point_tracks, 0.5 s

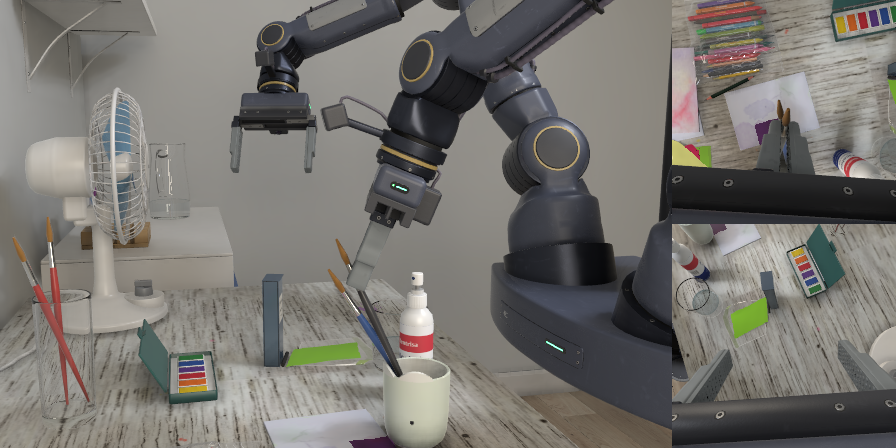R -104 -97 1128, -4 93 -35, -100 -1 9, 108. L 25 54 733, -37 91 17, 7 -16 98, 6. Camera 357, 0 -99 -16
0: (275.9, 98.4, 1.171)
1: (309.9, 163.1, 1.122)
2: (231.6, 162.9, 1.134)
10: (402.8, 168.6, 0.712)
11: (359.0, 271.6, 0.746)
12: (358.1, 277.3, 0.720)

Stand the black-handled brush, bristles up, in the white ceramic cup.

0: (275.9, 98.3, 1.171)
1: (309.9, 163.1, 1.122)
2: (231.6, 162.9, 1.134)
10: (402.2, 179.5, 0.712)
11: (360.0, 280.5, 0.755)
12: (358.5, 290.9, 0.712)
